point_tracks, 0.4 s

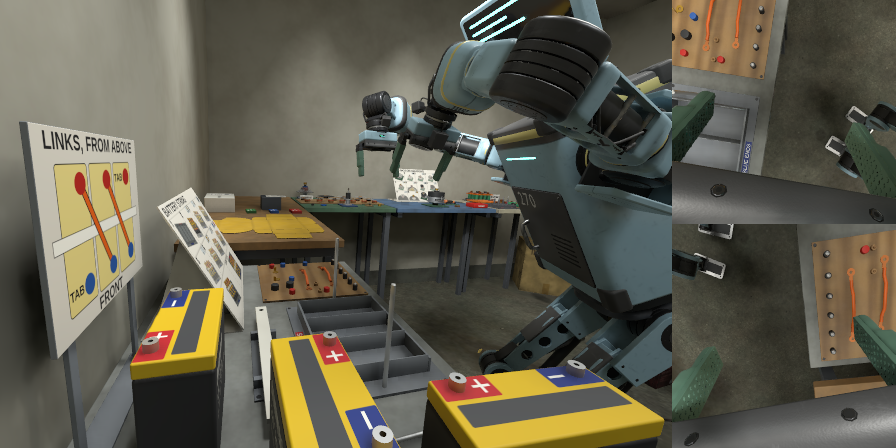R 132 -156 961, 3 100 0, -93 3 -38, 110. L 198 -129 776, -25 81 53, 96 12 26, 110. Base. Camera 352, 5 -98 -19
0: (376.8, 132.8, 0.962)
1: (396.1, 172.7, 0.986)
2: (359.0, 171.2, 0.937)
10: (435.3, 123.1, 0.713)
11: (438.0, 174.9, 0.794)
12: (391.2, 166.2, 0.759)
base: (0.000, 0.000, 0.000)

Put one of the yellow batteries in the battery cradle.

10: (439.7, 122.7, 0.703)
11: (447.6, 175.7, 0.774)
12: (401.7, 172.9, 0.730)
